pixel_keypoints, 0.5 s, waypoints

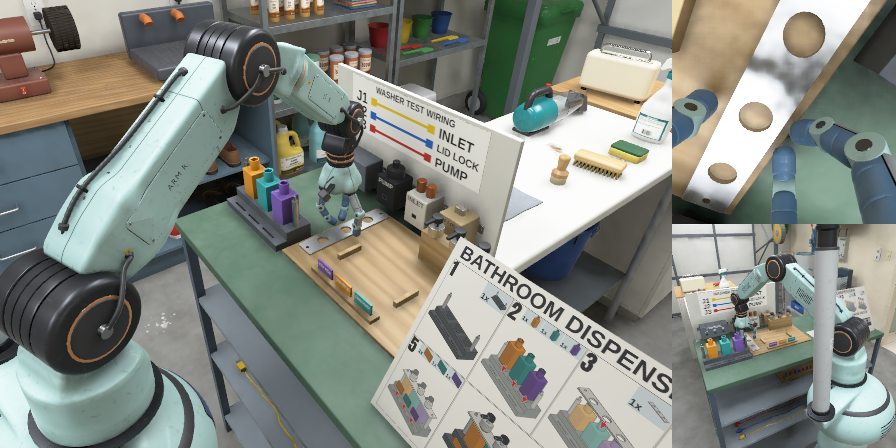R 9 -12 1124, -1 81 58, -62 -46 64, 42, tips 0 -60 146, 12 7 146, -12 7 146. Base. Camera 679, 1 -81 -59

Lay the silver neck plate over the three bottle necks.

R503428503510502505496486501t500507500i497498500m503498500 B500500500
